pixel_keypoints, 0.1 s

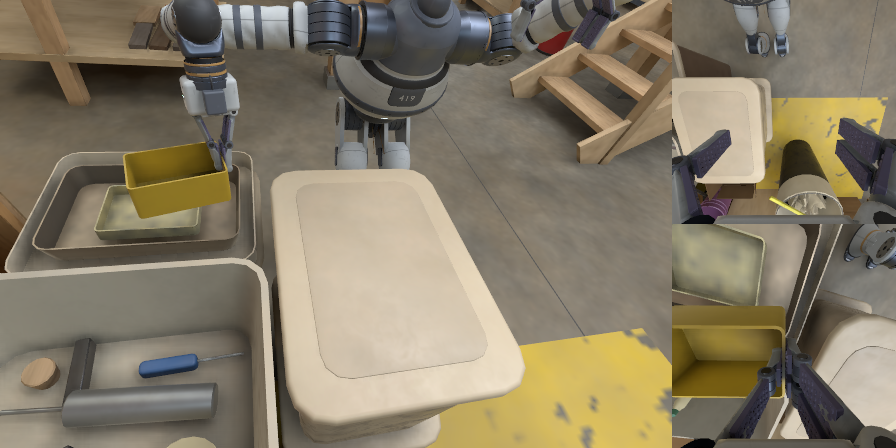R -213 -119 657, -3 81 58, 90 -23 37, 2. L 359 -306 593, -13 67 73, 98 -5 21, 120. Camera 1251, 12 -67 -73

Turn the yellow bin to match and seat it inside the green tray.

R347303542354398540363398534 L758118501745232500675224501
